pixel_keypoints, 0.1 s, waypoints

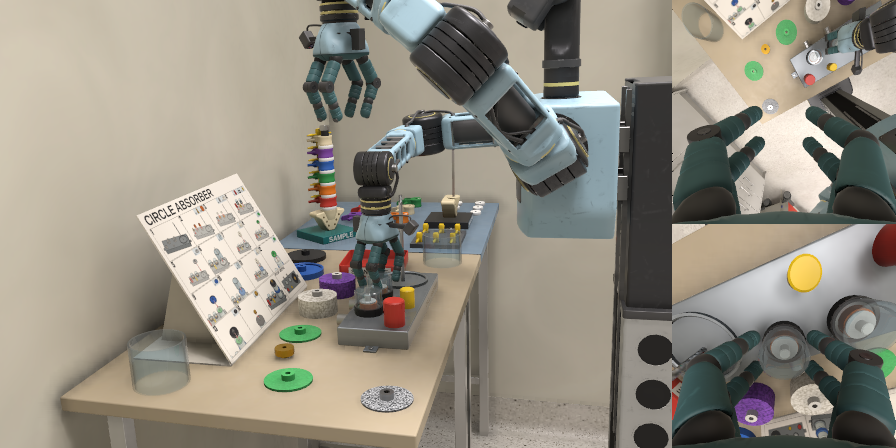R 86 108 1386, 6 97 23, -60 22 -77, 46, tips 19 -31 131, 19 31 131, -19 30 131, -19 -31 131. L 12 -179 1101, 5 97 23, 75 -19 64, 42, tips 19 29 131, 19 -29 131, -19 -29 131, -19 29 131. Base. Camera 506, -5 -97 -23

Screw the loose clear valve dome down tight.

R539492500547576493537583508t500514498i500482496m500481496r500518496 L503213502522327502491332499t500500500i500500499m500500499r500500500 B500500500
